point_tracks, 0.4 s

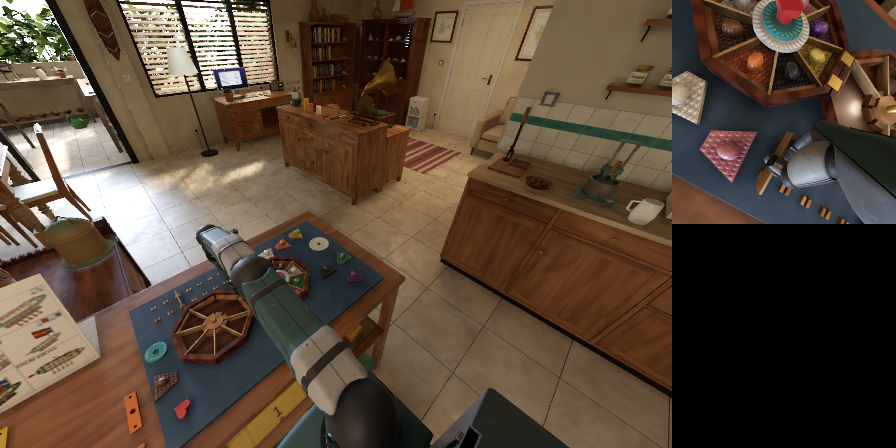R -444 185 1003, -38 23 90, 39 92 -7, 0, tips 38 52 118, 20 47 120, 5 40 64. Base. Camera 1650, 0 -79 -61
0: (225.4, 266.4, 0.896)
1: (225.0, 266.2, 1.004)
2: (226.8, 270.8, 1.003)
3: (0.038, 0.052, 0.118)
4: (0.020, 0.047, 0.120)
5: (0.005, 0.040, 0.064)
base: (0.000, 0.000, 0.000)

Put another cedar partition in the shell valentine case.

0: (224.1, 262.7, 0.885)
1: (223.8, 262.9, 0.993)
2: (225.6, 267.5, 0.991)
3: (0.036, 0.054, 0.117)
4: (0.020, 0.045, 0.120)
